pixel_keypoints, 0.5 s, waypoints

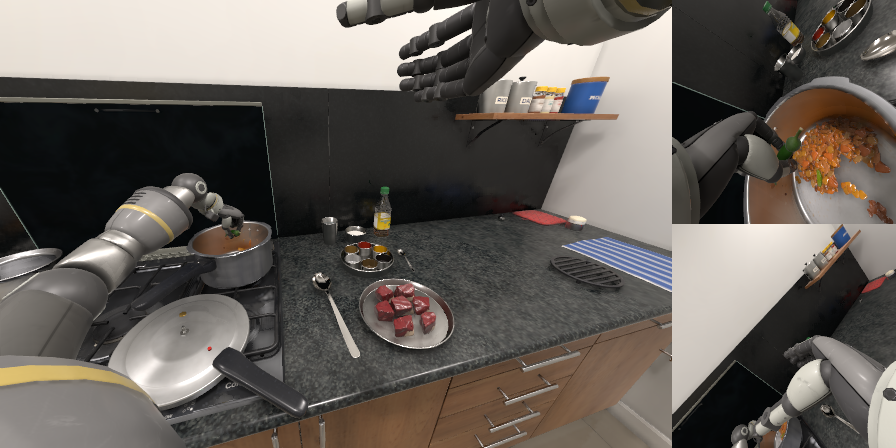R 41 -151 184, -79 -19 59, 62 -26 74, 81, tips 13 -10 103, 18 89 104, 3 90 105, -11 90 102, -24 88 86. L -321 33 707, -17 84 52, -59 34 -74, 0, tips 13 -30 104, 14 -45 105, 5 -37 56, -8 -35 50, -18 -34 45. Camera 479, 0 -91 -41

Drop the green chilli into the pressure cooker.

R765130499 L398493534396543527405537536t500497499i500503500m500500500r500500500l500499499
